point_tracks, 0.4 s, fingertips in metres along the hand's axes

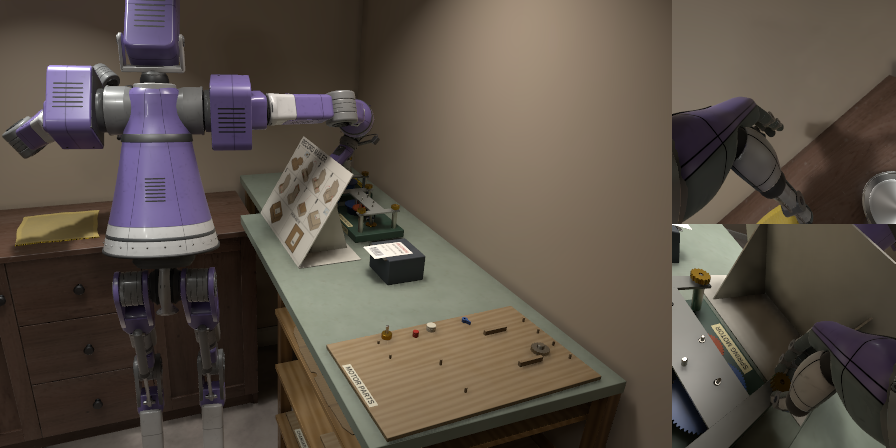R 6 -125 1857, -4 92 39, -69 26 -68, 20, tips 15 30 124, 24 66 125, 6 65 124, -10 40 65. L -724 -310 1866, -4 92 39, 19 39 -90, 96, tips 15 12 123, 21 -106 124, 4 -106 125, -13 -107 122. Base. Camera 725, 4 -92 -39
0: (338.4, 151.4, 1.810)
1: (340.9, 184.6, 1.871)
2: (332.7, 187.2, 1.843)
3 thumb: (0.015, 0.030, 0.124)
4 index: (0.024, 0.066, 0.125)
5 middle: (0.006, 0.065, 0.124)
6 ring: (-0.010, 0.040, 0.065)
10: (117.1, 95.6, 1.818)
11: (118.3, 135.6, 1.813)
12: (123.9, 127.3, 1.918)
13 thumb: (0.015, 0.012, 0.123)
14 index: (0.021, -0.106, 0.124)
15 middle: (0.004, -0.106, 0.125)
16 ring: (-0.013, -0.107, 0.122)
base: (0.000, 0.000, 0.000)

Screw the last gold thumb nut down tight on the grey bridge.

0: (338.7, 151.6, 1.809)
1: (340.6, 186.2, 1.857)
2: (333.7, 186.0, 1.855)
3 thumb: (0.016, 0.044, 0.120)
4 index: (0.023, 0.057, 0.123)
5 middle: (0.006, 0.058, 0.123)
6 ring: (-0.010, 0.040, 0.060)
10: (117.2, 95.5, 1.818)
11: (118.3, 135.6, 1.813)
12: (123.9, 127.2, 1.917)
